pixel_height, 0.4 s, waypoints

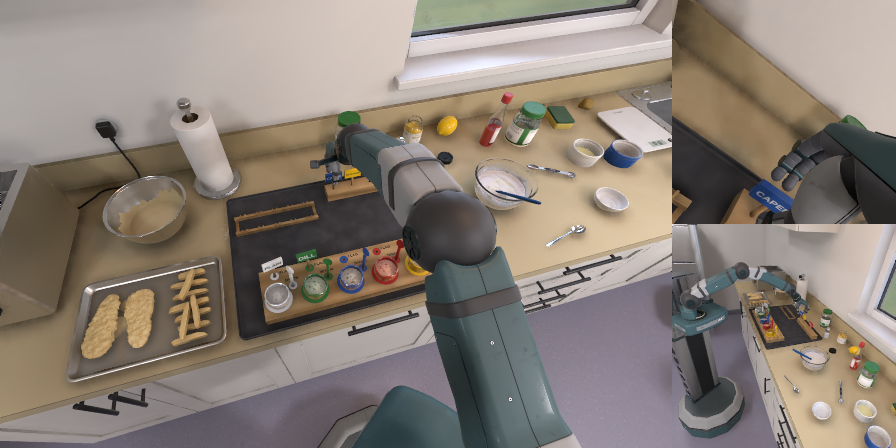R -8 646 627, -7 100 -1, -18 0 98, 32, tips 15 23 124, 24 70 126, 6 71 125. Base. Head 40 55. Camera 738, 0 82 58, 100 0 0

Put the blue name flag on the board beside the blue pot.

R332173093501500500485t500508500i500490500m500492500 B500500500 E499500
